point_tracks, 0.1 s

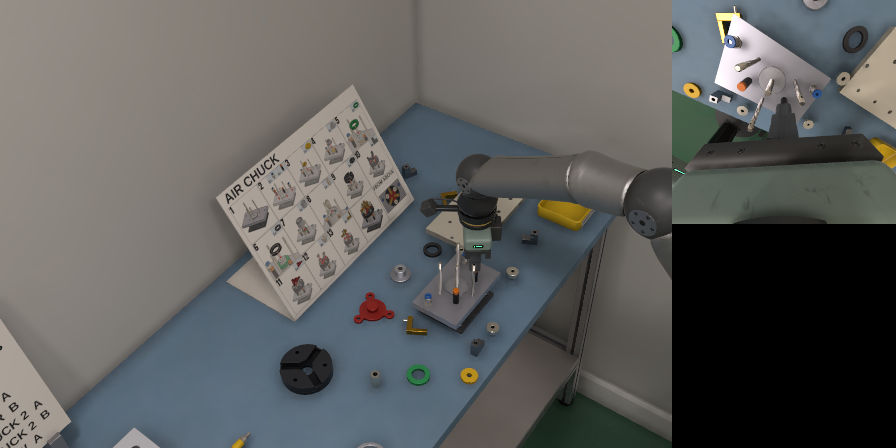R 266 76 1546, 9 71 70, 7 -70 71, 0. Base. Camera 1256, -9 -71 -70
0: (475.6, 218.0, 1.463)
1: (474.1, 266.7, 1.539)
2: (473.5, 259.0, 1.553)
base: (0.000, 0.000, 0.000)

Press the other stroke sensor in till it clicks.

0: (475.8, 220.7, 1.468)
1: (474.2, 269.1, 1.544)
2: (473.6, 261.4, 1.558)
